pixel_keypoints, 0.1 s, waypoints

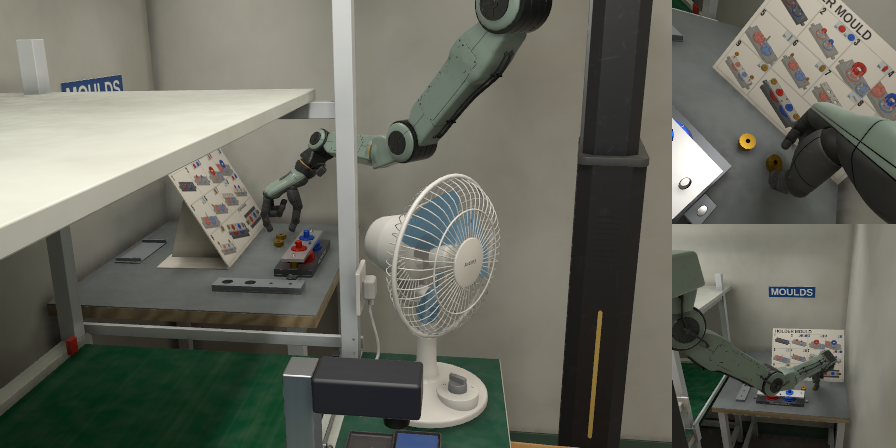R -156 5 1926, -1 96 27, -100 0 -5, 25, tips 19 25 148, 20 87 150, 8 52 90, -13 48 79. Base. Camera 1371, -3 -96 -27

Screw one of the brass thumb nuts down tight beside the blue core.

R444440500451501500438501500t500499500i500499500m500500500r500500500 B499500500
